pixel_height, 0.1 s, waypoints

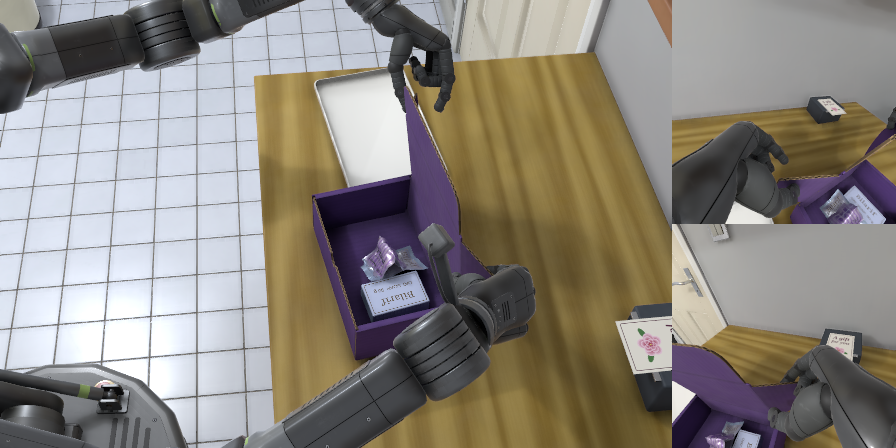R 165 821 539, -17 71 69, 97 0 24, 16, tips 15 25 124, 15 68 125, 7 44 74, -10 40 66, -21 39 59. L 122 822 829, 2 71 -71, -100 0 -3, 16, tips 15 -25 124, 15 -69 126, 6 -44 74, -10 -40 66, -21 -39 59. Base. Camera 1013, 0 80 60, 100 0 0

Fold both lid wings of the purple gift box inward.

R473275191500501501499t500500500i500498499m500500501r500500498l500500499 L423102191500499500501t500500501i500500500m500500499r500500500l500500500 B500500500
